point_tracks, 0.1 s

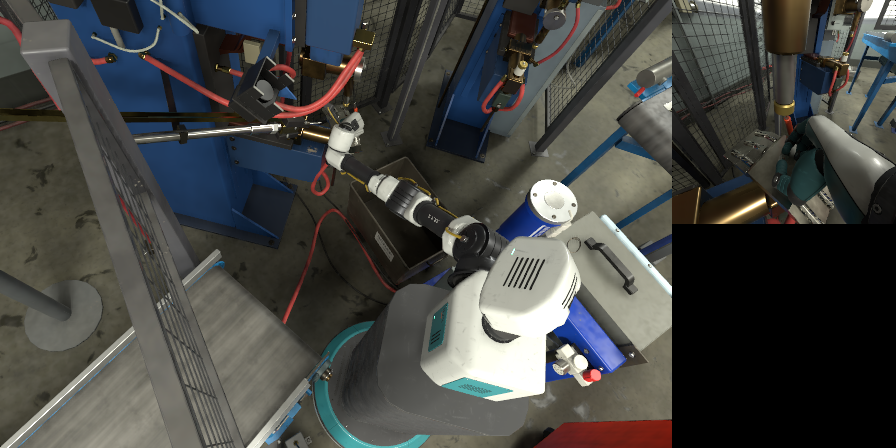R 25 -368 1559, -37 -13 92, 81 -53 25, 3, tips 19 33 107, 19 57 109, 6 44 67, -10 41 60, -22 40 54. Camera 2114, 9 -43 -90
0: (355.3, 118.7, 1.449)
1: (339.3, 123.2, 1.556)
2: (344.3, 120.3, 1.562)
3: (0.019, 0.033, 0.107)
4: (0.019, 0.057, 0.109)
5: (0.006, 0.044, 0.067)
6: (-0.010, 0.041, 0.060)
7: (-0.022, 0.040, 0.054)

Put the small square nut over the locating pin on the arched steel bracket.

0: (355.4, 118.7, 1.448)
1: (339.3, 123.2, 1.556)
2: (344.3, 120.3, 1.562)
3: (0.019, 0.032, 0.107)
4: (0.019, 0.058, 0.109)
5: (0.006, 0.044, 0.066)
6: (-0.010, 0.042, 0.059)
